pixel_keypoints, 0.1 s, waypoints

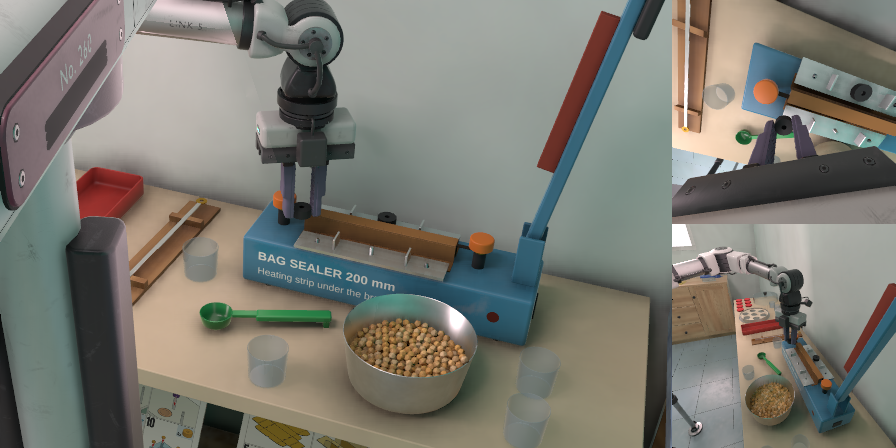R -42 -23 1159, -6 85 52, 97 -7 23, 23. Base. Camera 710, 7 -85 -52

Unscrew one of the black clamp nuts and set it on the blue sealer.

R455338506441468509457470502 B500500500
